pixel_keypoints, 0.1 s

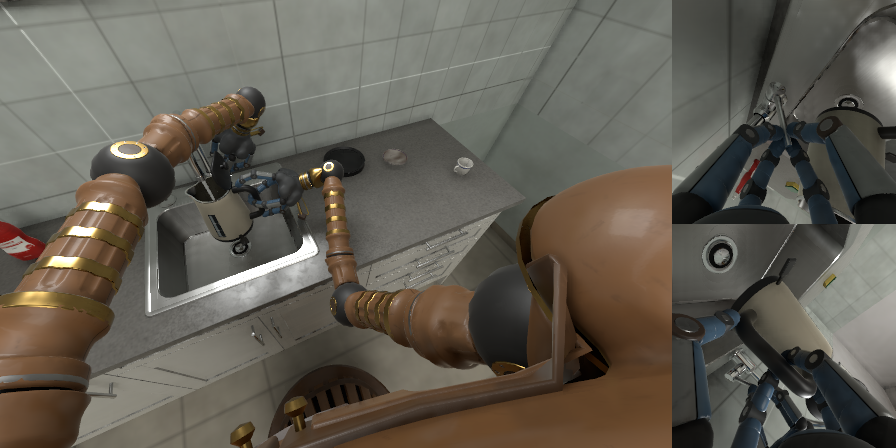R -283 -87 864, -95 28 13, -27 -54 -80, 145, tips 0 -91 177, 7 -2 178, 0 73 178, -7 -2 178. L -398 -206 915, -55 49 67, 83 21 52, 8, tips 0 19 177, 12 -2 179, -2 -9 178, -13 0 180. Camera 741, 0 -60 -80

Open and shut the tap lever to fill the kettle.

R450445501426479491405437503t500544497i473502480m500456487r528501479 L400379501392415497387413504t500493497i485508492m501512493r516499491
